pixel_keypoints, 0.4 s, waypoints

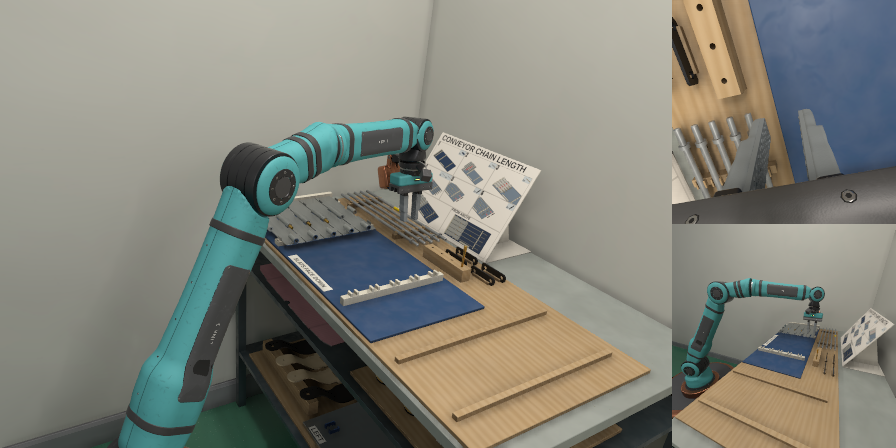R 199 -22 1494, -1 95 31, -86 15 -48, 26. Camera 705, 7 -91 -40

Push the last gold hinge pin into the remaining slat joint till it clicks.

R605439494624503456611506456
